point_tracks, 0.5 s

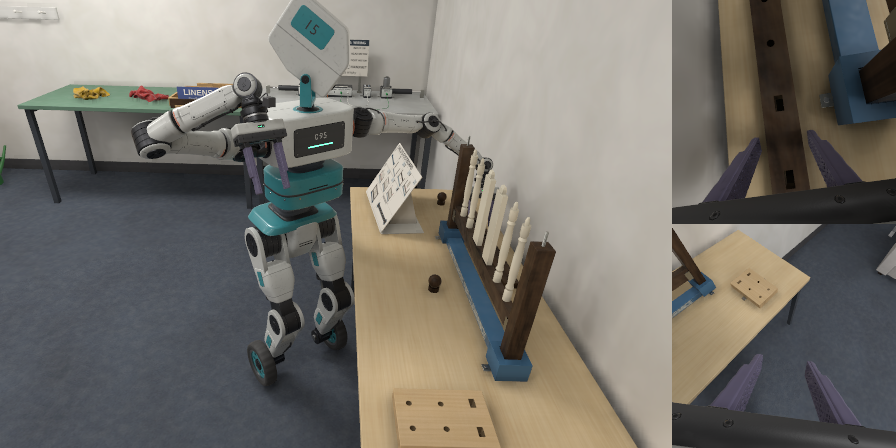R -163 -96 1126, 23 97 5, -86 23 -46, 65. L 627 2 1908, 1 98 20, -100 1 1, 71. Base. Camera 958, 3 -87 -49
0: (260.2, 139.8, 1.119)
1: (286.6, 182.6, 1.146)
2: (255.8, 189.0, 1.106)
10: (480.8, 196.1, 1.884)
11: (468.9, 223.6, 1.908)
12: (489.8, 223.4, 1.907)
base: (0.000, 0.000, 0.000)

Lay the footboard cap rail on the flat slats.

0: (260.3, 139.8, 1.119)
1: (286.6, 182.7, 1.145)
2: (255.8, 189.0, 1.106)
10: (480.5, 200.3, 1.888)
11: (468.5, 227.8, 1.912)
12: (489.5, 227.5, 1.912)
